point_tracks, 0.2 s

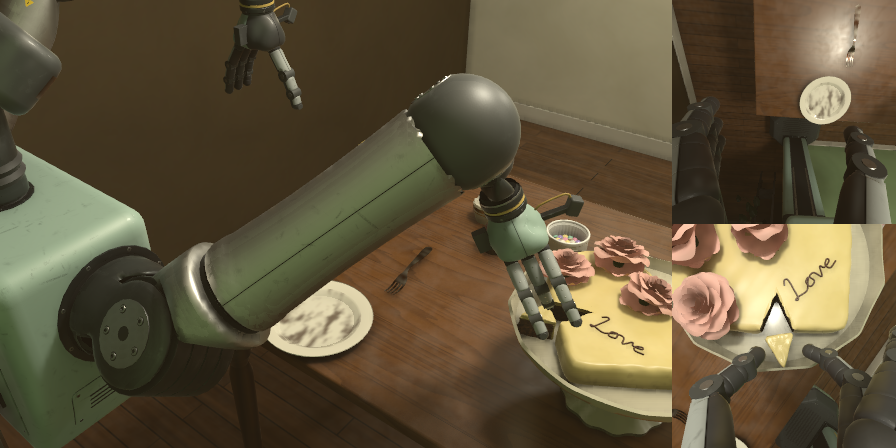R 300 94 998, 45 78 44, 0 49 -87, 39, tips 0 -30 145, 23 102 129, 0 28 146, -23 102 129. L -128 -243 1245, 4 83 56, 76 34 -55, 126, tips 0 76 145, 23 -74 147, 0 -74 147, -23 -74 147. Camera 891, -4 -83 -56
0: (512.4, 223.8, 0.946)
1: (535.2, 276.1, 1.024)
2: (545.8, 299.4, 0.972)
3: (0.000, -0.030, 0.145)
4: (0.023, 0.102, 0.129)
5: (0.000, 0.028, 0.146)
6: (-0.023, 0.102, 0.129)
10: (258.3, 24.7, 1.177)
11: (294.1, 99.4, 1.205)
12: (237.3, 80.7, 1.285)
13: (0.000, 0.076, 0.145)
14: (0.023, -0.074, 0.147)
15: (0.000, -0.074, 0.147)
16: (-0.023, -0.074, 0.147)

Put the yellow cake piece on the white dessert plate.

0: (511.7, 227.9, 0.950)
1: (534.5, 279.5, 1.029)
2: (545.1, 303.2, 0.976)
5: (0.000, 0.028, 0.147)
10: (258.2, 24.7, 1.177)
11: (294.2, 99.4, 1.205)
12: (237.4, 80.7, 1.285)
